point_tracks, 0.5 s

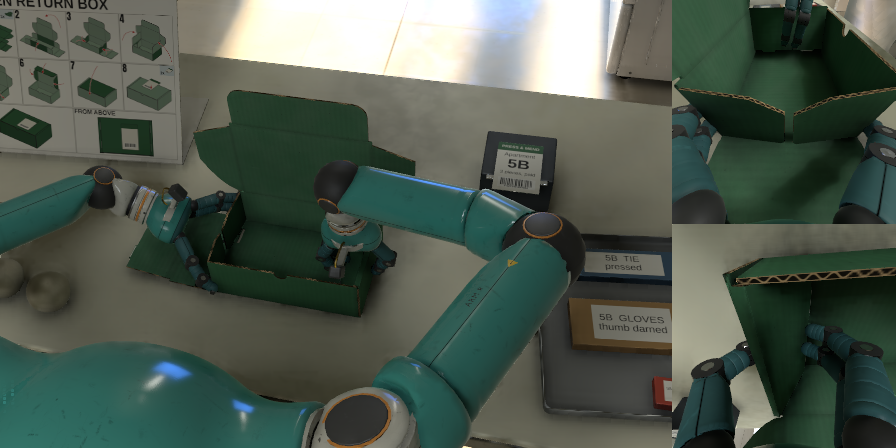R 38 66 1308, 14 50 86, -96 -14 24, 38, tips 0 -26 145, 12 31 146, -12 27 146. L -170 33 1370, 91 40 14, -25 78 -57, 126, tips 0 92 134, 12 -85 139, -12 -80 141. Base. Camera 1061, -6 -66 -75
0: (349.4, 227.6, 1.205)
1: (376.4, 267.4, 1.301)
2: (341.4, 261.8, 1.315)
3: (0.000, -0.026, 0.145)
4: (0.012, 0.031, 0.146)
5: (-0.012, 0.027, 0.146)
10: (166.1, 214.3, 1.354)
11: (218.5, 278.6, 1.328)
12: (247.0, 209.4, 1.412)
13: (0.000, 0.092, 0.134)
14: (0.012, -0.085, 0.139)
15: (-0.012, -0.080, 0.141)
base: (0.000, 0.000, 0.000)

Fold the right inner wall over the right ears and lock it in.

0: (355.0, 231.8, 1.209)
1: (375.6, 270.6, 1.307)
2: (351.7, 266.6, 1.317)
3: (0.000, -0.015, 0.143)
4: (0.012, 0.023, 0.145)
5: (-0.012, 0.018, 0.145)
10: (167.3, 215.3, 1.356)
11: (219.2, 279.6, 1.328)
12: (248.1, 211.4, 1.415)
13: (0.000, 0.072, 0.144)
14: (0.012, -0.080, 0.141)
15: (-0.012, -0.051, 0.149)
